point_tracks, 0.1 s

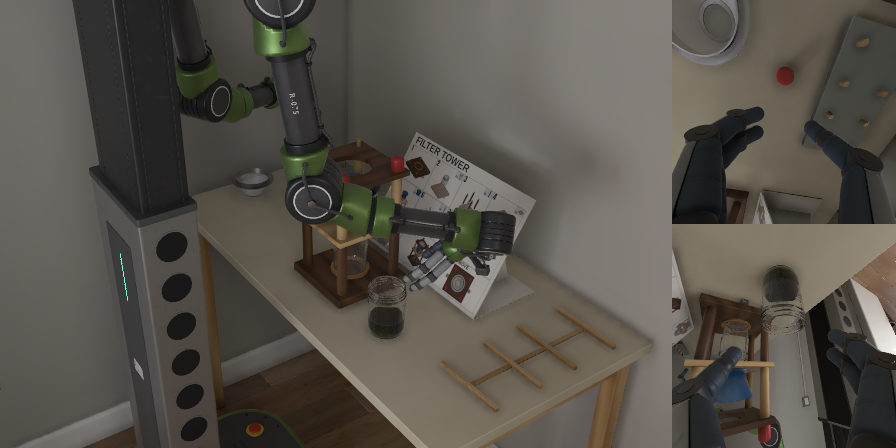R 176 90 1750, -65 48 59, -37 48 -79, 95, tips 0 -57 145, 12 56 147, -12 56 147. L -79 -182 2345, 1 86 52, 74 -35 57, 44, tips 0 31 146, 12 -30 147, -12 -30 146. Base. Camera 1170, 0 -86 -52
0: (462.1, 239.4, 1.679)
1: (427.5, 252.1, 1.796)
2: (411.1, 281.1, 1.704)
3: (0.000, -0.057, 0.145)
4: (0.012, 0.056, 0.147)
5: (-0.012, 0.056, 0.147)
10: (305.5, 118.0, 2.283)
11: (315.2, 154.2, 2.363)
12: (297.6, 161.2, 2.326)
13: (0.000, 0.031, 0.146)
14: (0.012, -0.030, 0.147)
15: (-0.012, -0.030, 0.146)
base: (0.000, 0.000, 0.000)

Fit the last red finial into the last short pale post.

0: (462.1, 239.4, 1.679)
1: (427.4, 252.0, 1.796)
2: (411.1, 281.1, 1.704)
10: (296.6, 126.0, 2.327)
11: (305.5, 160.6, 2.411)
12: (289.8, 168.5, 2.370)
15: (-0.012, -0.030, 0.147)
